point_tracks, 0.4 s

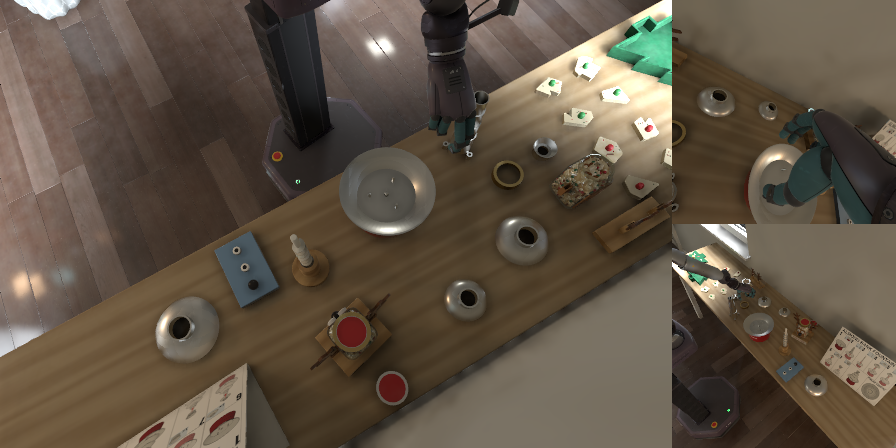R 214 -183 746, 7 32 95, 23 92 -33, 66, tips 15 6 125, 23 87 125, 6 87 125, -10 40 66, -21 39 60. Base. Camera 1776, -7 -33 -94
0: (464.5, 83.2, 0.632)
1: (442.0, 106.1, 0.760)
2: (456.8, 144.5, 0.732)
3: (0.015, 0.006, 0.125)
4: (0.023, 0.087, 0.125)
5: (0.006, 0.087, 0.125)
6: (-0.010, 0.040, 0.066)
7: (-0.021, 0.039, 0.060)
base: (0.000, 0.000, 0.000)

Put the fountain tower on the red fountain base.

0: (501.5, 39.8, 0.666)
1: (475.6, 68.7, 0.794)
2: (487.3, 104.8, 0.765)
3: (0.015, 0.006, 0.124)
5: (0.006, 0.088, 0.125)
